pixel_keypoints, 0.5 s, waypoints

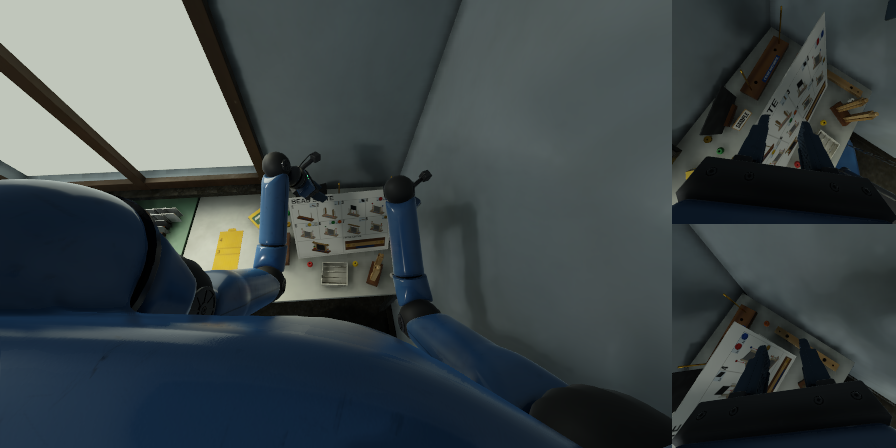R 240 -66 776, 36 9 93, 73 59 -34, 42. L -57 -110 802, 47 22 85, 45 77 -45, 42. Base. Camera 974, 0 -50 -86

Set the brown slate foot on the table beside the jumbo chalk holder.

R564460502560463502575478502 L463434503487462502480444502 B568546552
